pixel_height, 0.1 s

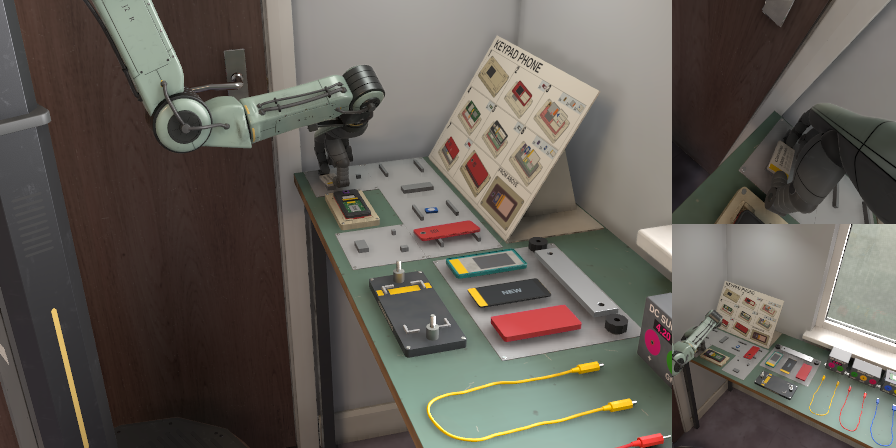R -32 658 1503, 0 100 0, -36 0 93, 28, tips 22 24 129, 22 90 130, 8 52 83, -13 48 74. Camera 667, -2 45 89, 100 4 0

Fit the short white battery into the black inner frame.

R332179011500500500485t500502499i500496499m500500498r500501499
